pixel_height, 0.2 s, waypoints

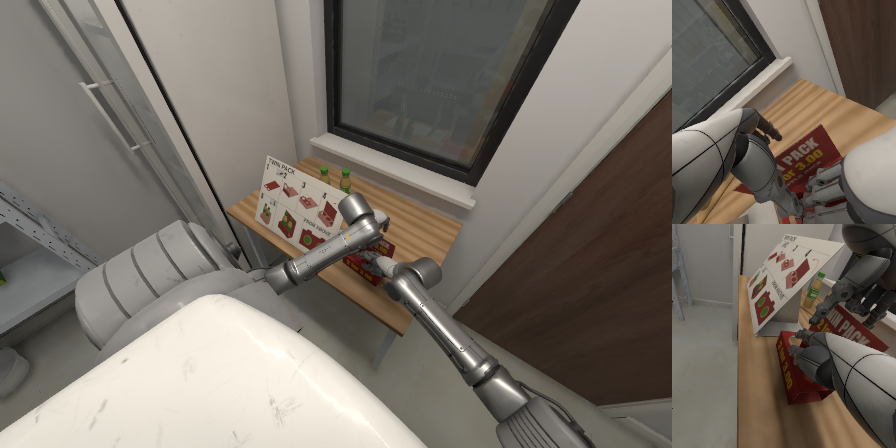R 119 731 391, -26 96 -9, -32 0 95, 40, tips 30 104 101, 29 155 104, 4 166 110, -19 156 106. L 138 650 517, 0 100 0, -70 0 -71, 65, tips 10 3 135, 16 -108 135, 7 -48 78, -11 -44 68. Base. Head 45 48. Camera 798, 0 74 67, 100 0 0

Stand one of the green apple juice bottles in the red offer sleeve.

R375288076500500500501t500500500r499500500 L376231178499500500495t501496500i500505500m500500502r500501503 B500500500
